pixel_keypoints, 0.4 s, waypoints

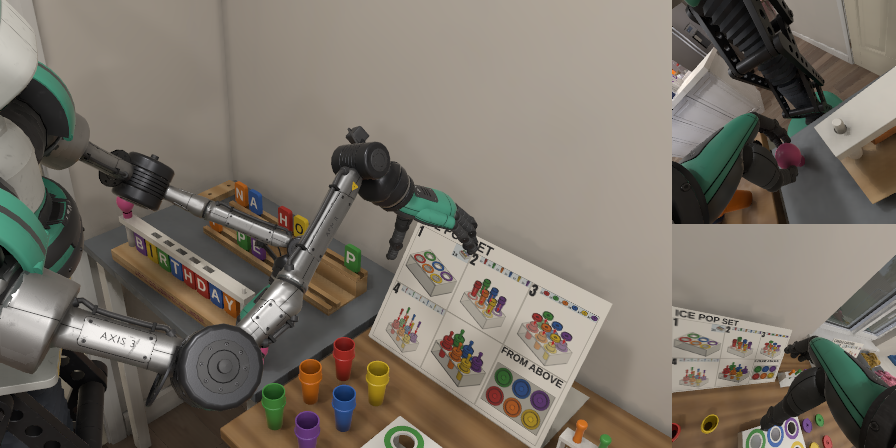R 145 34 1046, 7 76 65, 97 -19 12, 96, tips 15 -12 123, 21 106 124, 4 106 125, -13 107 122, -28 104 102. L -160 243 1351, -3 84 54, 72 -35 60, 35, tips 15 -22 124, 24 -71 125, 6 -73 125, -10 -40 63, -21 -39 57. Base. Camera 993, 2 -84 -54

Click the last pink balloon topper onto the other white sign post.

R592440500 L418587486428652483412665490t501484496i499510498m500509498r500500495l500499496 B500500500
